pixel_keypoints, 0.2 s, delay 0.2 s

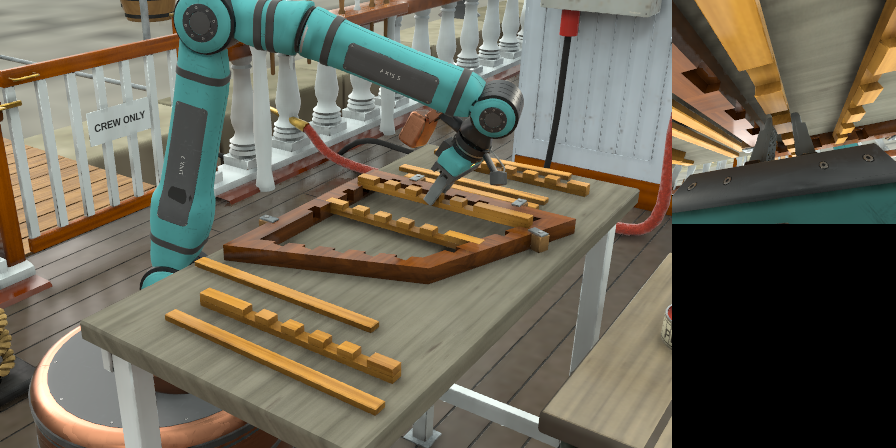R 192 -56 1535, -41 66 63, -60 33 -73, 21. Camera 625, -1 -91 -41

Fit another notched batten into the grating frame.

R629399503601461500593468505
